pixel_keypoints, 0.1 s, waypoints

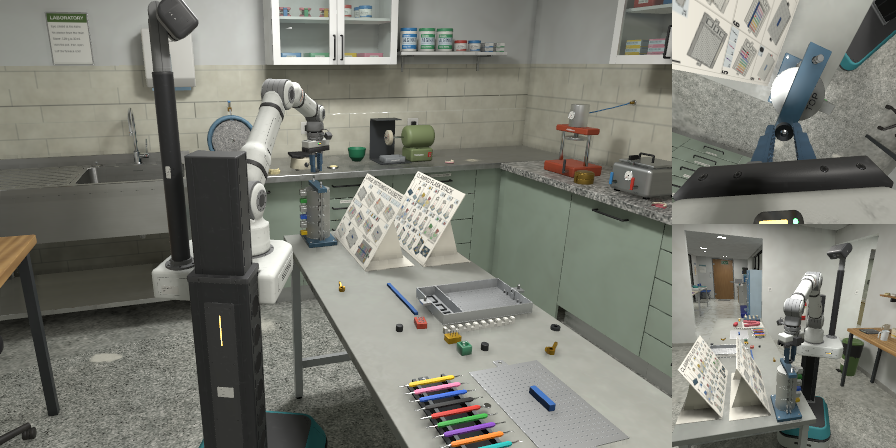R -81 -228 2118, 1 95 30, -73 22 -65, 25. Base. Camera 713, 0 -95 -30

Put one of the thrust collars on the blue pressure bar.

R478374504480416500476418508 B501500500
